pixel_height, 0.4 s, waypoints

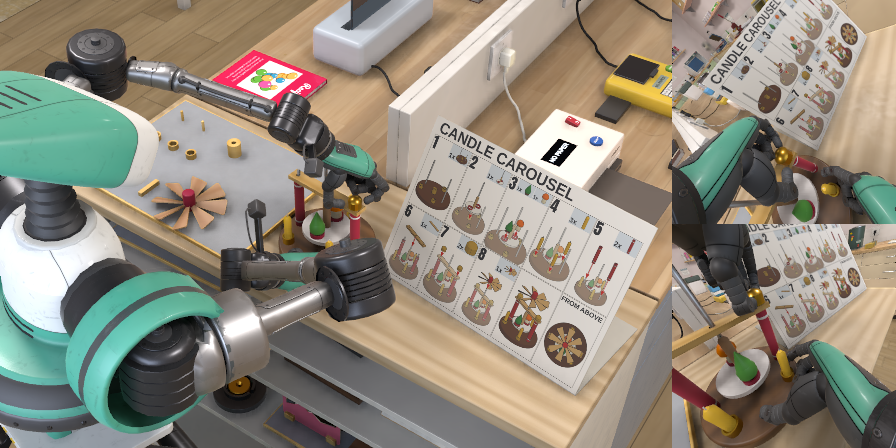R -35 1247 1262, 15 65 75, 98 -2 -18, 49, tips 23 4 125, 20 92 126, 6 44 72, -10 40 65, -21 39 59. L 25 1139 1285, 0 100 0, -98 0 -22, 19, tips 16 -23 107, 17 -70 107, 6 -43 74, -10 -41 63, -22 -40 57. Base. Camera 1277, 0 68 74, 100 1 0

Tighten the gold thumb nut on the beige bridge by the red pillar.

R320264019498500502501t493499500i495499500m500500499r500500500l500500500 L353205138500400500501t500500500i500501500m500500501r500500503l500500501 B500500500
